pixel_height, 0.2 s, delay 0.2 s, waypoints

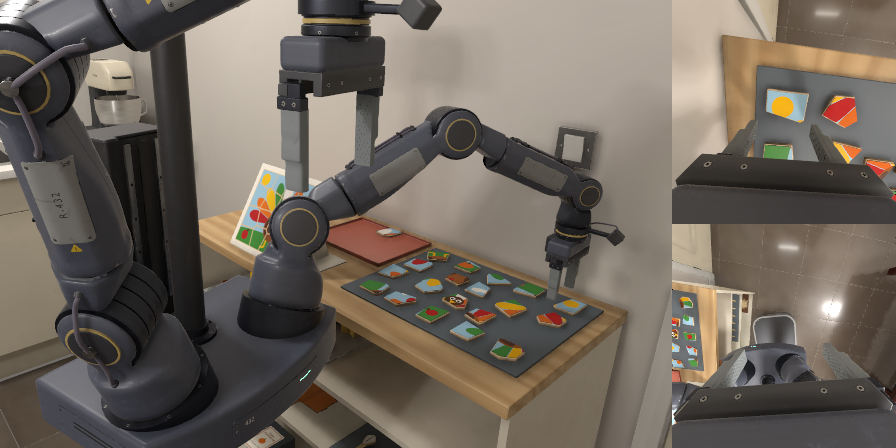R 0 134 528, 0 100 0, -55 0 -84, 110. L 505 541 1076, 0 100 1, -72 0 -70, 75. Base. Camera 587, 1 35 94, 100 -2 0

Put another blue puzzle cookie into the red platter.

R332163454500500500500 L572297033500504500500 B500500499
